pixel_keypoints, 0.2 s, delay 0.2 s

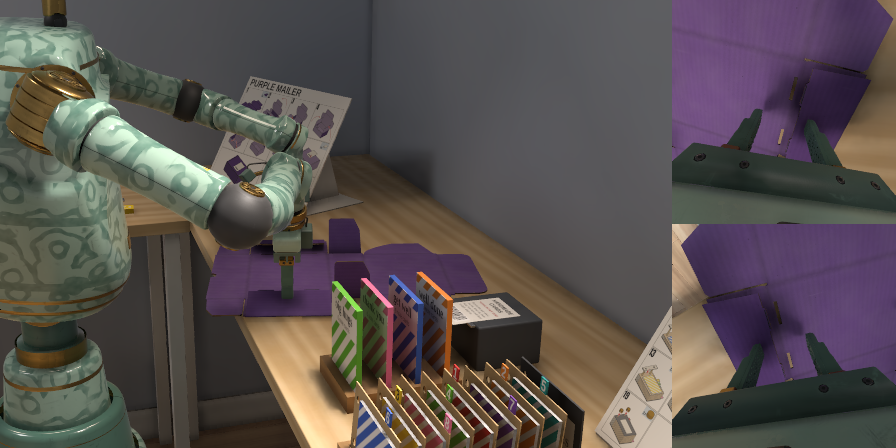R -88 104 1639, -2 88 48, -5 -48 87, 59. L -99 31 1865, 0 99 13, -4 -13 99, 60. Base. Camera 647, 1 -95 -31

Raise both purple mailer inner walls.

R445465487446572484446537488 L447404496448485499447494496 B500500500
